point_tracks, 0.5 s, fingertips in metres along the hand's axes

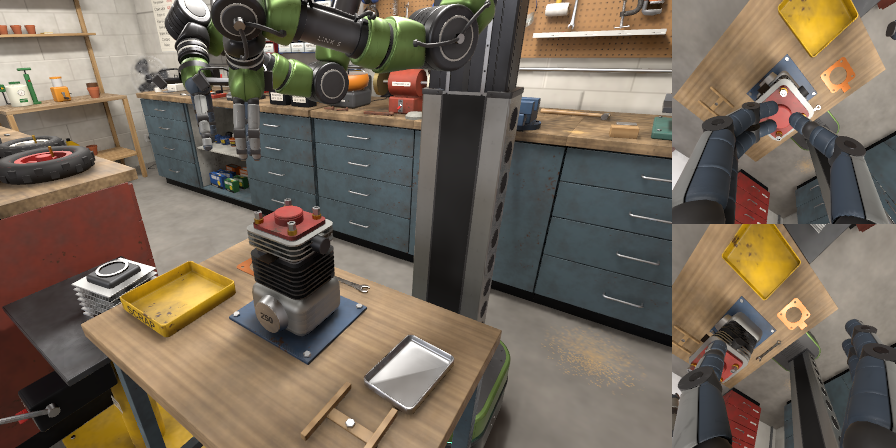R -277 -191 833, 4 90 44, -28 -41 87, 126, tips 0 -75 146, 12 74 147, -12 74 147. L -152 -132 690, -4 91 42, -11 -42 90, 12, tips 0 14 144, 12 -15 146, -12 -15 146. Base. Camera 549, -4 -90 -44
0: (195.7, 74.9, 0.781)
1: (206.3, 142.0, 0.770)
2: (206.6, 127.6, 0.897)
3 thumb: (0.000, -0.075, 0.146)
4 index: (0.012, 0.074, 0.147)
5 middle: (-0.012, 0.074, 0.147)
10: (245.9, 77.0, 0.639)
11: (250.4, 146.6, 0.704)
12: (248.8, 151.1, 0.675)
13 thumb: (0.000, 0.014, 0.144)
14 index: (0.012, -0.015, 0.146)
15 middle: (-0.012, -0.015, 0.146)
base: (0.000, 0.000, 0.000)

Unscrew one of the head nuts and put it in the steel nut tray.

0: (196.2, 74.5, 0.781)
1: (206.8, 141.6, 0.770)
2: (207.0, 127.3, 0.897)
10: (245.7, 76.3, 0.642)
11: (251.1, 144.6, 0.713)
12: (247.2, 150.4, 0.677)
13 thumb: (0.000, 0.020, 0.146)
14 index: (0.012, -0.018, 0.147)
15 middle: (-0.012, -0.018, 0.147)
